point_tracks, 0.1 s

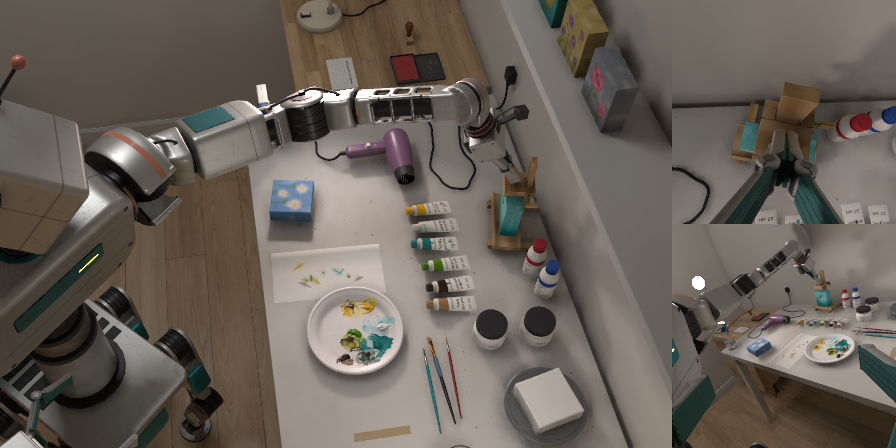R -383 301 1302, 60 -51 62, 77 56 -29, 144. L 400 -109 1784, 53 53 66, -10 81 -58, 0. Camera 1586, -1 -58 -81
0: (41.6, 456.7, 1.228)
1: (68.5, 375.4, 1.325)
2: (137.1, 438.2, 1.278)
10: (491.6, 142.5, 1.705)
11: (512.9, 178.0, 1.778)
12: (512.6, 171.2, 1.789)

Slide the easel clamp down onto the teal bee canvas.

0: (41.8, 456.7, 1.228)
1: (68.6, 375.4, 1.325)
2: (137.3, 438.2, 1.278)
10: (490.0, 149.8, 1.724)
11: (511.1, 184.7, 1.797)
12: (510.8, 177.8, 1.809)
